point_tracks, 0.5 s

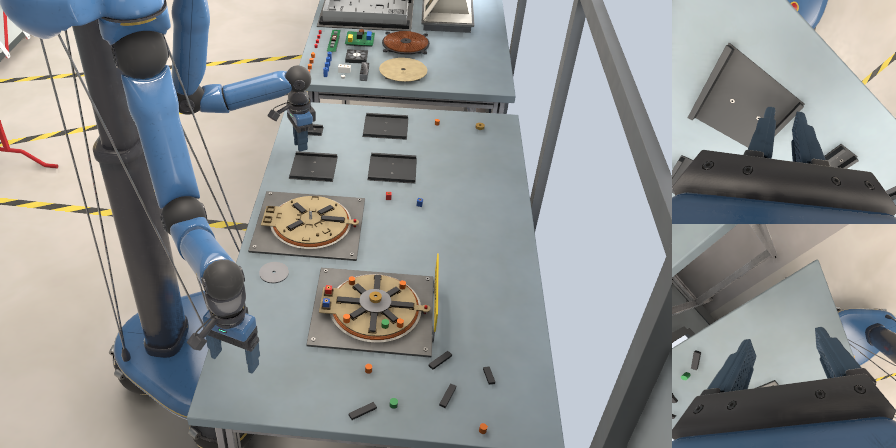R -207 273 1487, 0 76 65, -90 -27 33, 78. L -108 -245 2224, 0 76 65, -38 -60 70, 25. Base. Camera 2174, 0 -76 -65
0: (227.8, 316.6, 1.409)
1: (254.4, 364.5, 1.471)
2: (213.3, 348.5, 1.503)
10: (298.4, 109.0, 2.146)
11: (297.3, 139.0, 2.240)
12: (302.4, 146.6, 2.209)
base: (0.000, 0.000, 0.000)

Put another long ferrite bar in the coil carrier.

0: (227.5, 317.2, 1.409)
1: (254.1, 365.0, 1.471)
2: (213.0, 349.1, 1.503)
10: (298.2, 109.0, 2.145)
11: (297.1, 139.0, 2.239)
12: (302.2, 146.7, 2.208)
base: (-0.024, -0.097, 0.223)
